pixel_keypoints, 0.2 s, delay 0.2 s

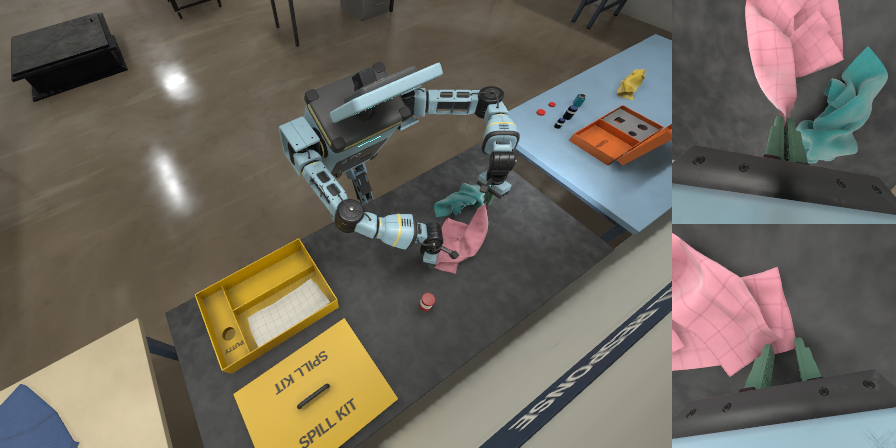R 400 157 1245, 26 56 79, -37 81 -45, 30. L 621 -92 1230, 14 63 76, -50 -62 61, 3. Base. Camera 1973, -6 -53 -85

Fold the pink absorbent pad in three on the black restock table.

R594536502595550501594562506 L657433500646462503653468497 B500500500
